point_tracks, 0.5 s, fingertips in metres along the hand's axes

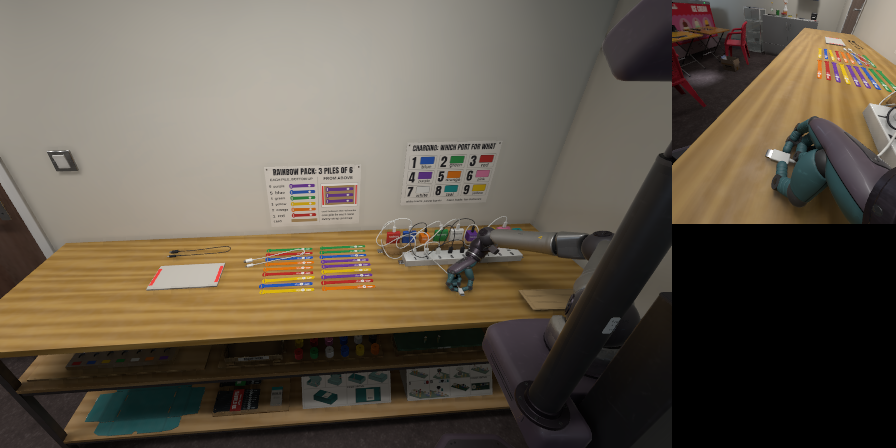R 464 257 1165, 1 100 2, -100 1 -1, 5, tips 18 32 106, 19 60 107, 7 44 70, -10 40 62, -21 39 56. Base. Camera 823, 0 -85 -52
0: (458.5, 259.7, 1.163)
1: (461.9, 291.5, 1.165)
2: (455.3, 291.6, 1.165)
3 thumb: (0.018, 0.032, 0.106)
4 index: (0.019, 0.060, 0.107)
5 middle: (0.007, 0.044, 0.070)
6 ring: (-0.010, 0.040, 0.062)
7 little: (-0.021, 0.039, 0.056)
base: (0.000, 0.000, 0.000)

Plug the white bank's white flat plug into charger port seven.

0: (468.5, 246.5, 1.122)
1: (467.8, 276.8, 1.155)
2: (462.4, 276.9, 1.154)
3 thumb: (0.018, 0.040, 0.102)
4 index: (0.020, 0.051, 0.103)
5 middle: (0.007, 0.044, 0.064)
6 ring: (-0.010, 0.040, 0.058)
7 little: (-0.021, 0.041, 0.052)
